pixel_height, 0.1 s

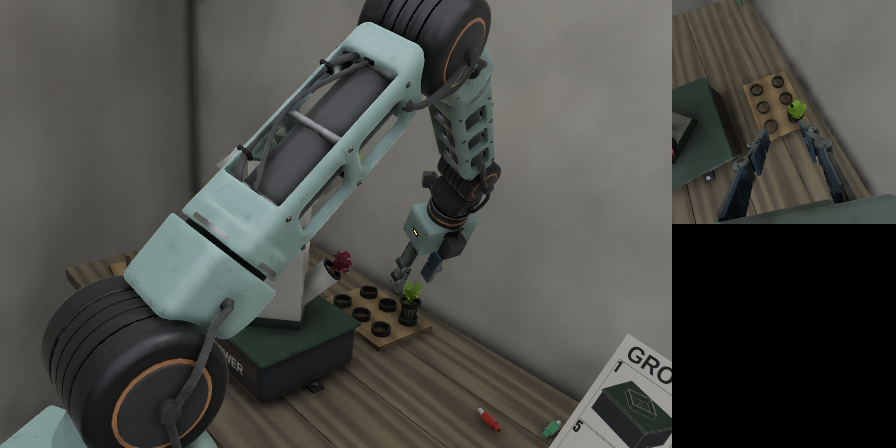R 173 500 944, -11 87 48, 88 -13 45, 53. Base. Camera 653, 3 40 92, 100 -7 0

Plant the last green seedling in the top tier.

R415276132497515508500
